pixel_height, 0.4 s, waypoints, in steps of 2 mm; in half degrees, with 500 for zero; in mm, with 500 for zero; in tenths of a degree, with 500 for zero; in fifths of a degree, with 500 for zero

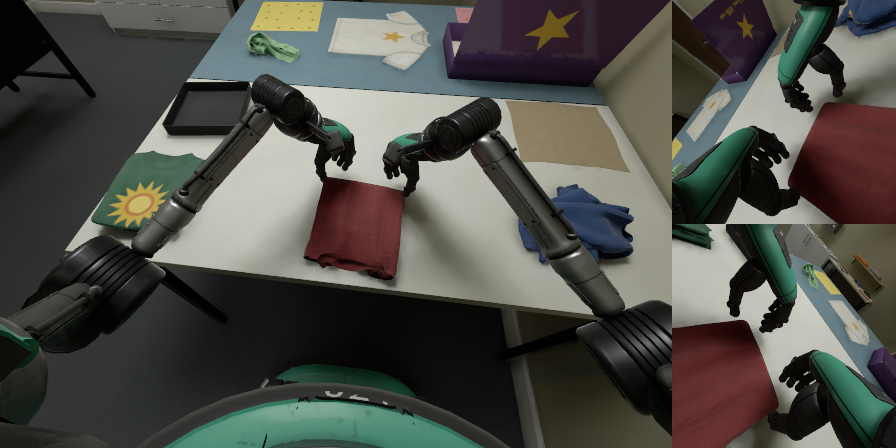R 127 456 395, 4 100 -7, -39 8 92, 42, tips 15 19 124, 21 75 125, 4 76 125, -13 76 122, -28 77 109. L -10 451 425, -5 100 -5, -72 -7 -69, 41, tips 15 -19 124, 21 -75 126, 4 -75 125, -13 -76 122, -27 -78 109. Base. Head 6 51. Camera 1296, -1 84 54, 100 1 0

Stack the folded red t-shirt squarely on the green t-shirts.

R393191400500500500499t500500500i500500500m500500499r500500500l500500500 L335180401500500500499t500500500i500500500m500500500r500500500l500500500 B500500500
